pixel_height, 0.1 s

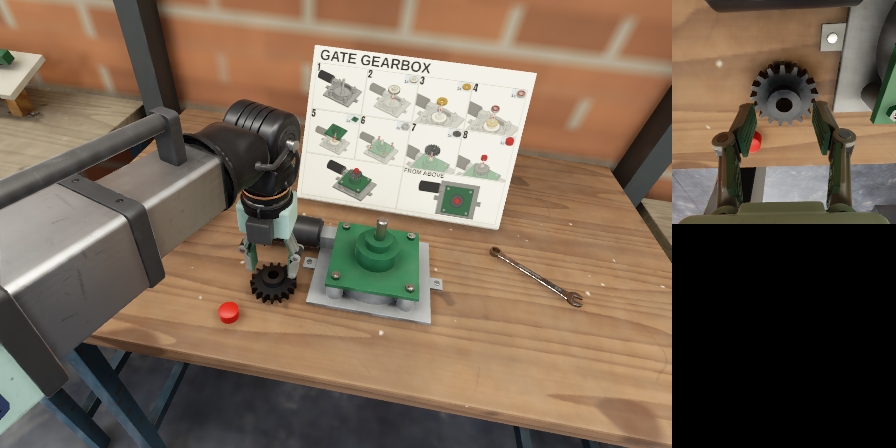R -71 458 397, 0 100 0, 99 0 -16, 54. Base. Camera 512, 4 68 74, 100 -6 0

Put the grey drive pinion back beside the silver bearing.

R272271036 B500500500
